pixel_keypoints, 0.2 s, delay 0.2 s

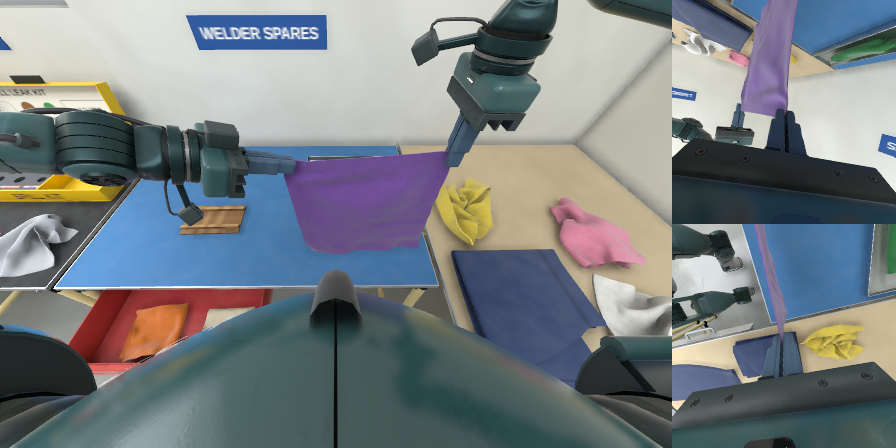R 182 -105 350, -1 62 79, 0 -79 62, 2. L -80 -95 360, 81 -8 58, -46 -70 55, 2. Base. Head 0 52. Camera 1336, 0 -62 -78

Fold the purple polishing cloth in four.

R659265500617404504614393496 L363400500447404504453417496 B500500500
